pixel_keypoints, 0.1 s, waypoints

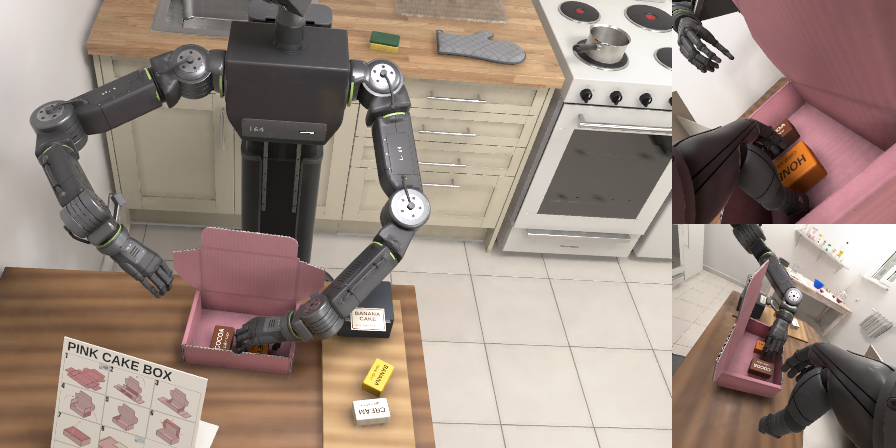R -371 106 1412, -3 57 82, 91 36 -21, 60, tips 12 3 105, 17 75 105, 3 75 105, -10 76 102, -23 78 91. L -169 259 1533, -28 61 74, 95 28 14, 59, tips 12 -2 104, 18 -74 105, 3 -74 106, -11 -74 102, -23 -74 92. Base. Camera 2148, 10 -69 -72

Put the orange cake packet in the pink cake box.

R305529500301567499333587500i500500500m500500500r500500500l500500500 L436607469441658471408644471t500498500i500501500m500501500r500500500l500499500 B500500500
